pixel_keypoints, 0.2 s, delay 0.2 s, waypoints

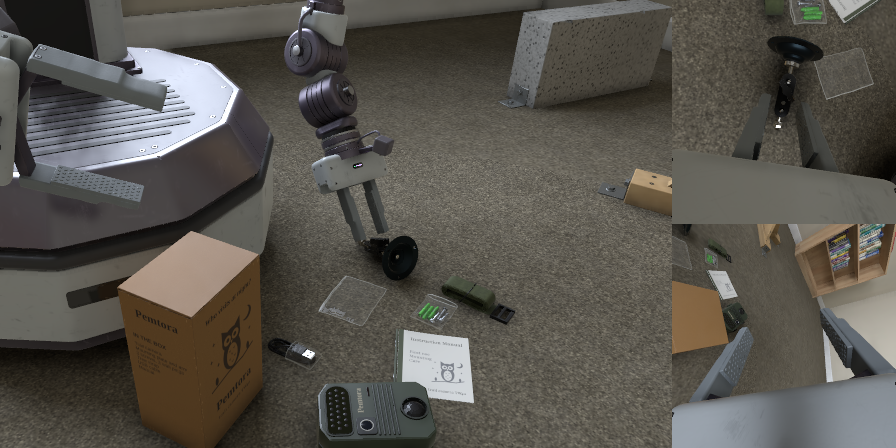R -155 -60 490, 93 23 29, 37 -70 -61, 90. L 58 20 985, 31 95 1, -83 27 -49, 34. Camera 580, 5 -84 -54

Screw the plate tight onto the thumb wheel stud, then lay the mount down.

R143321501294461500317300500 L510304458510426447557406468
